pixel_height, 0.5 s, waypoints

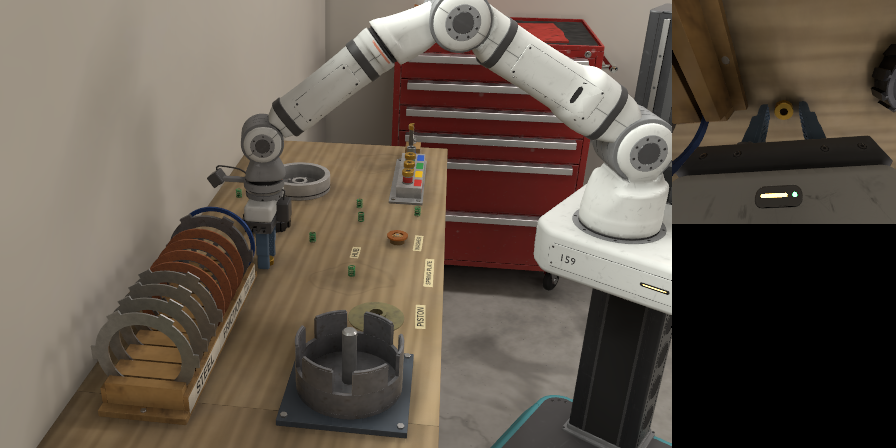R -124 651 1198, -1 100 0, 14 0 99, 39. Base. Camera 666, 0 44 90, 100 0 0

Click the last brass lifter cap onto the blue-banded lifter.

R266255014500500500462 B500500500
